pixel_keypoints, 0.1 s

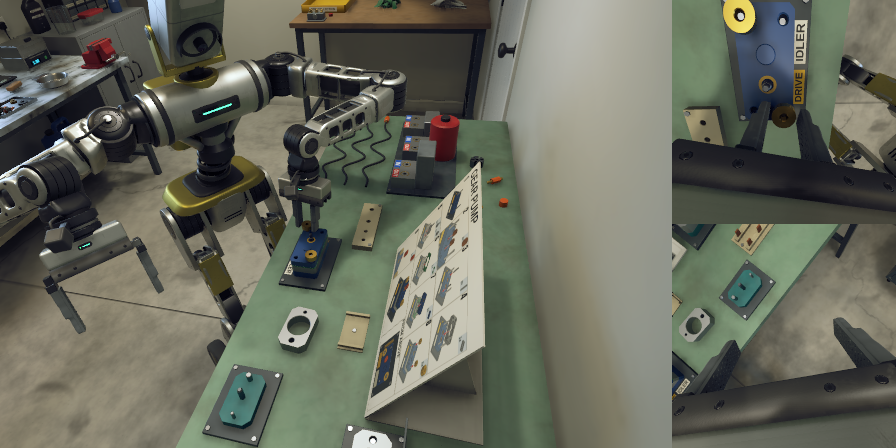R -340 126 649, 34 90 27, -80 43 -43, 110. L -69 -1 982, 1 82 57, -89 -25 38, 32. Base. Camera 1558, -6 -76 -65

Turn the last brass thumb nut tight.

L465435492461494501480502501
